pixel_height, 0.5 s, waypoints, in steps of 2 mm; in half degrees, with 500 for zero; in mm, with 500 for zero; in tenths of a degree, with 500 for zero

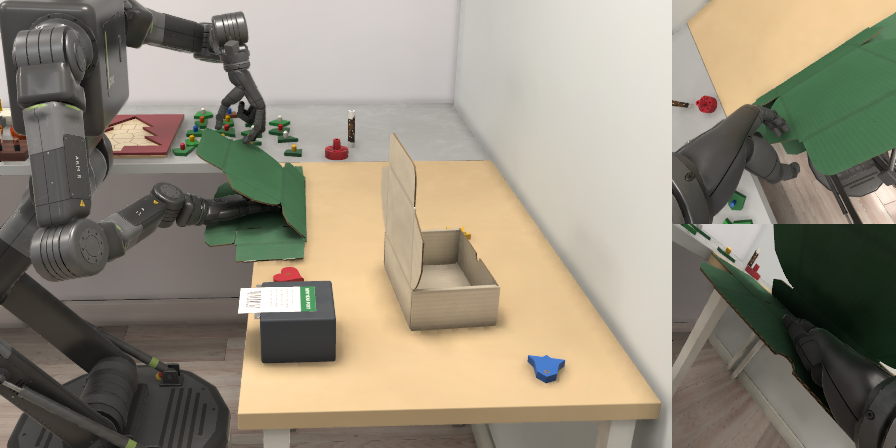R -191 713 1568, 43 86 27, 73 -51 46, 30, tips 56 104 74, 27 144 97, 4 153 102, -18 145 97, -40 123 85. L -226 517 1693, -47 87 -16, -88 -48 -4, 52, tips 15 -13 124, 24 -80 126, 7 -80 125, -10 -40 66, -22 -39 60. Base. Camera 1455, 0 40 92, 100 -1 0

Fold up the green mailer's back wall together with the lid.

R246236367498500503498t500499501i500498502m501495504r501497505l500499502 L271108495501500486501t500500500i500500499m500499500r500500500l500500500 B500500500
